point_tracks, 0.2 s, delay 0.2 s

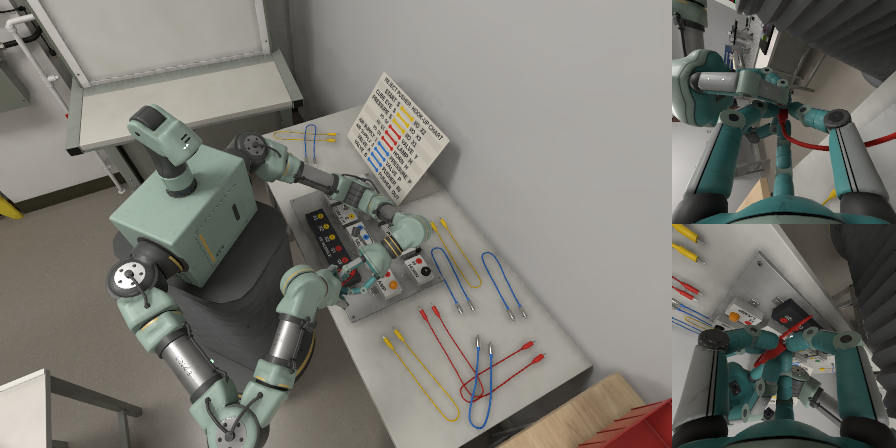R -7 174 967, 26 18 95, -69 -65 31, 9, tips 0 -15 131, 9 6 131, -10 7 131. L 14 160 957, -80 60 5, -19 -33 93, 13, tips 0 14 147, 13 -7 146, -13 -7 146. Base. Camera 1044, 0 -57 -82
0: (319.0, 287.7, 0.853)
1: (336.2, 292.0, 0.962)
2: (328.6, 284.3, 0.971)
3: (0.000, -0.015, 0.131)
4: (0.009, 0.006, 0.131)
5: (-0.010, 0.007, 0.131)
10: (376.7, 256.6, 0.951)
11: (338.9, 280.6, 0.972)
12: (341.4, 286.6, 0.941)
13: (0.000, 0.014, 0.147)
14: (0.013, -0.007, 0.146)
15: (-0.013, -0.007, 0.146)
base: (0.000, 0.000, 0.000)

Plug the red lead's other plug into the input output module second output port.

0: (319.0, 287.6, 0.853)
1: (335.0, 290.7, 0.963)
2: (329.8, 285.4, 0.970)
3: (0.000, -0.008, 0.127)
4: (0.009, 0.001, 0.129)
5: (-0.010, 0.001, 0.130)
10: (376.8, 256.6, 0.951)
11: (339.4, 281.8, 0.966)
12: (341.0, 285.4, 0.947)
13: (0.000, -0.006, 0.135)
14: (-0.012, 0.007, 0.129)
15: (0.012, 0.007, 0.129)
